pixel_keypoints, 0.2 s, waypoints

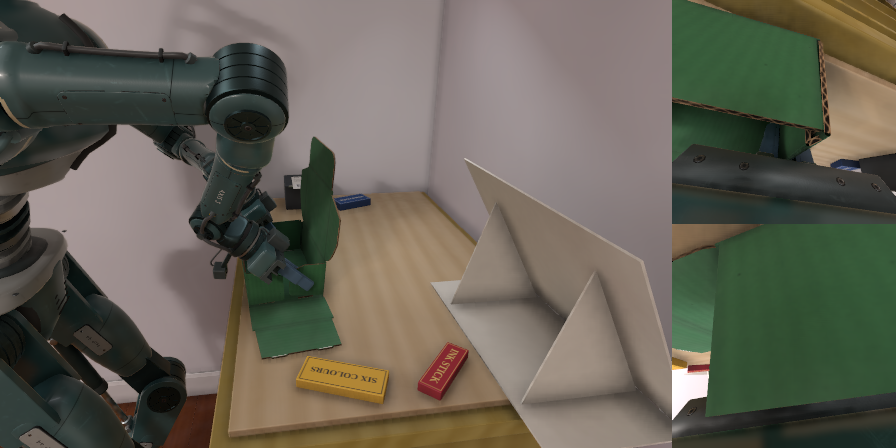R -57 108 800, 72 57 40, -21 -38 90, 2. L -126 38 983, 54 71 46, -27 -37 89, 13. Base. Camera 1237, 0 -92 -39

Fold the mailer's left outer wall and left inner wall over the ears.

R418534501470590505468583498 L412468501444521499446528505 B500500500
